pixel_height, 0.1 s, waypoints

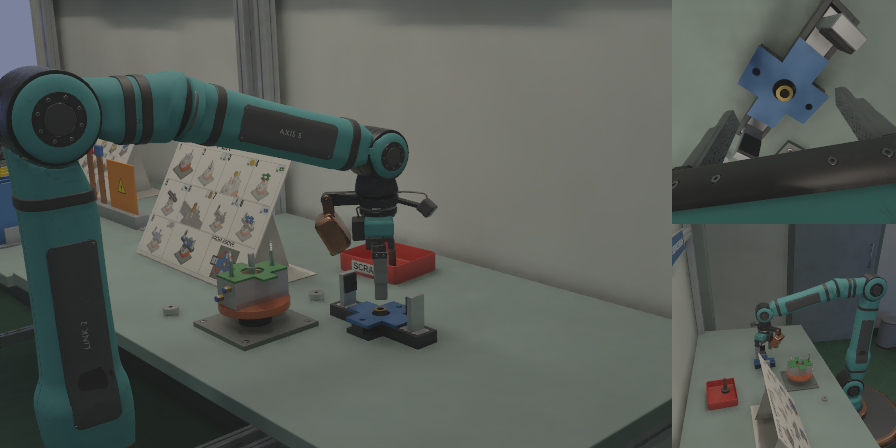R 57 498 1448, 0 100 0, -2 0 -100, 106. Camera 584, -1 26 96, 100 4 0

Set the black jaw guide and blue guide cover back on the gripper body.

R380304042
